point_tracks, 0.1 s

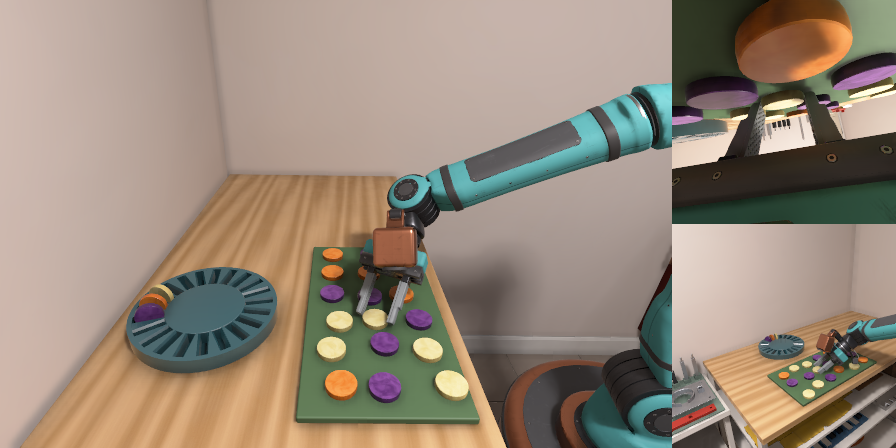R 70 152 650, -36 87 -34, 89 21 -40, 45. Base. Camera 455, 1 -89 -45
0: (396.8, 249.0, 0.690)
1: (358.5, 305.7, 0.663)
2: (393.7, 317.2, 0.637)
base: (0.000, 0.000, 0.000)

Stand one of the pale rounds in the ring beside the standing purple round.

0: (396.3, 248.3, 0.690)
1: (359.5, 305.6, 0.661)
2: (392.0, 316.1, 0.638)
